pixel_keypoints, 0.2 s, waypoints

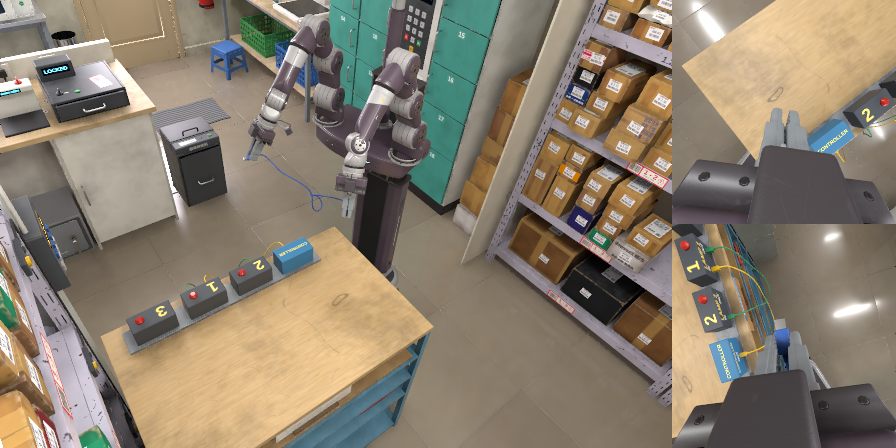R -301 -247 1633, -45 77 45, -47 -63 61, 15. L 35 -34 1456, -14 95 27, -98 -16 9, 7. Base. Camera 1358, 5 -71 -70

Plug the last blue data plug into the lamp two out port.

R426345500413390502410386497 L516416494508471493513472494 B500500500
